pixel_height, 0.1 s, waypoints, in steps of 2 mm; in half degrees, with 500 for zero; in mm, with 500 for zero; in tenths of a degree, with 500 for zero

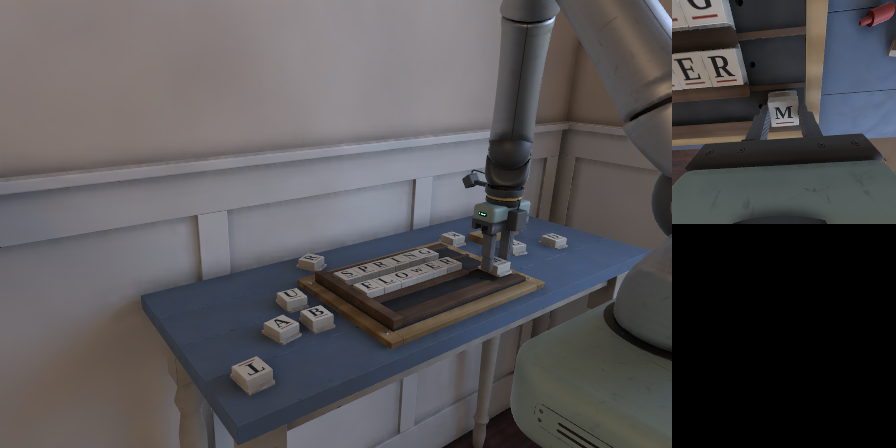R 317 371 904, 0 100 0, 81 0 58, 39. Base. Camera 1212, 0 31 95, 100 -1 0

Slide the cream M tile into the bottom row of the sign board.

R494264416500501500491 B500500500
